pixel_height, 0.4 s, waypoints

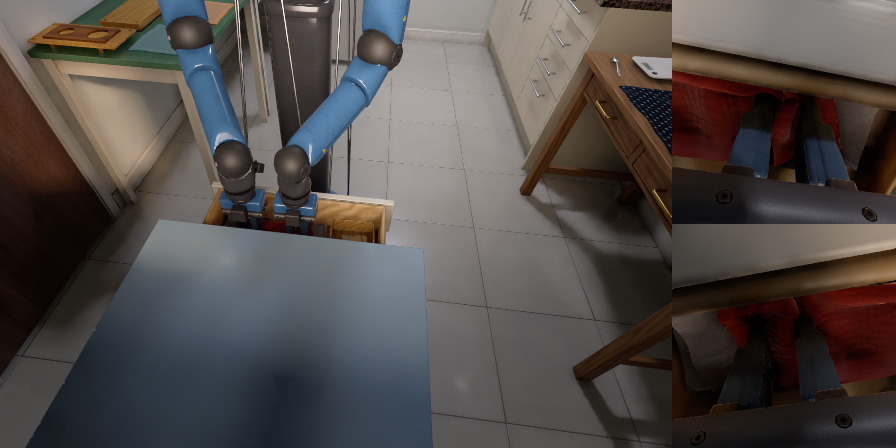R -197 708 581, 0 100 0, 99 0 -11, 23. L -76 709 571, 0 100 0, 99 0 -11, 22. Base. Camera 727, 2 76 65, 100 -3 0

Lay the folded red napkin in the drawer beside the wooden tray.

R247228018500500500512 L300233016500500500513 B500500500
